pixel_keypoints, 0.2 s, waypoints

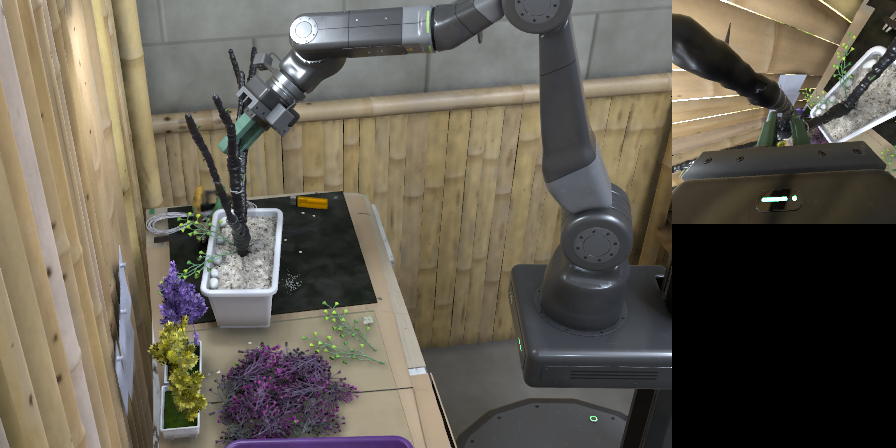R -178 -127 1593, -68 73 7, 44 33 84, 17. Base. Camera 1906, 0 -81 -59

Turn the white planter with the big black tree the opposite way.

R442301498391375501397383492 B500500500
